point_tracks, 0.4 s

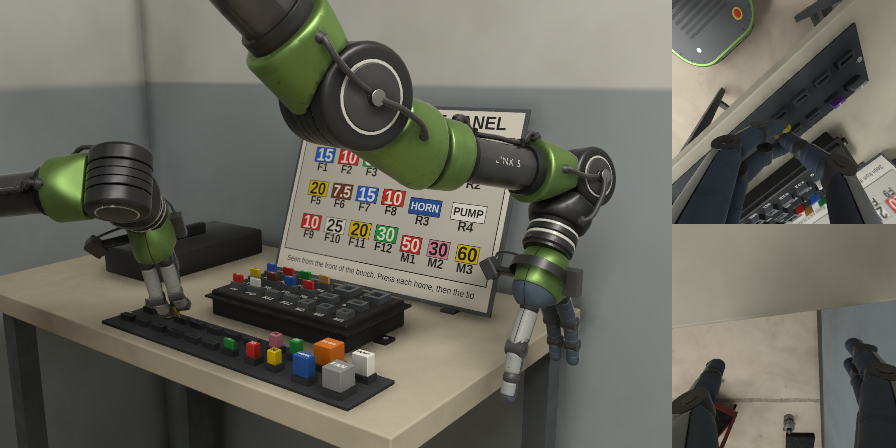R 244 176 904, 1 98 22, 66 -17 73, 126, tips 0 -75 146, 12 74 147, -12 74 147. L -217 107 1014, 15 84 52, -13 -50 86, 0, tips 0 3 144, 12 -8 146, -12 0 144. Base. Camera 376, -1 -98 -22
0: (541.8, 273.1, 0.878)
1: (507.6, 388.9, 0.850)
2: (563.2, 350.8, 0.958)
3: (0.000, -0.075, 0.146)
4: (0.012, 0.074, 0.147)
5: (-0.012, 0.074, 0.147)
10: (150.1, 227.3, 0.952)
11: (175.5, 297.4, 1.022)
12: (174.7, 306.1, 1.005)
13: (0.000, 0.003, 0.144)
14: (0.012, -0.008, 0.146)
15: (-0.012, 0.000, 0.144)
base: (0.000, 0.000, 0.000)

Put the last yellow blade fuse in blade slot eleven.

0: (541.9, 273.1, 0.878)
1: (507.6, 389.0, 0.850)
2: (563.3, 350.8, 0.957)
10: (201.1, 189.1, 0.990)
11: (214.8, 268.3, 1.043)
12: (214.5, 274.2, 1.025)
13: (0.000, -0.006, 0.140)
14: (0.012, 0.006, 0.141)
15: (-0.012, 0.005, 0.142)
